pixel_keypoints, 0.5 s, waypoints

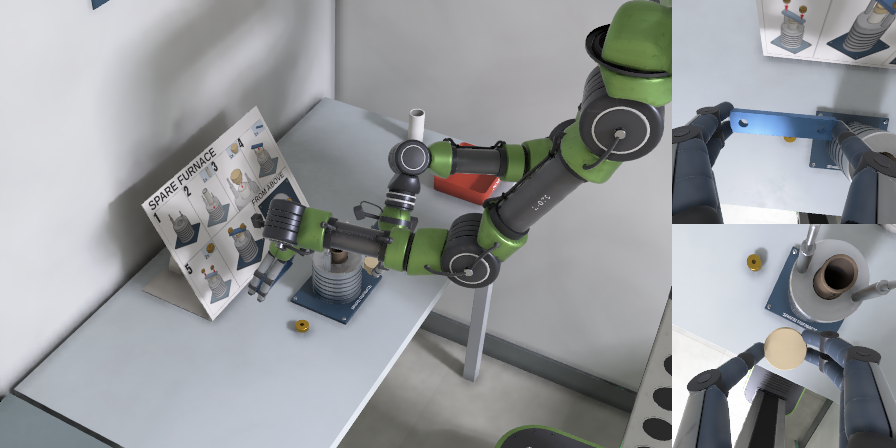R 82 79 1973, -29 73 62, -3 -66 75, 38, tips 0 -27 145, 12 27 146, -12 28 146. L -126 102 1934, -31 64 71, 48 -54 69, 106, tips 0 61 146, 12 -62 147, -12 -62 147. Base. Camera 1484, 1 -76 -65

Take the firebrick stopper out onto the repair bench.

R561559530542626535544605528t500513497i500489497m500488497 L453518500451551497422597503t500472501i500525502m500522502 B499500500
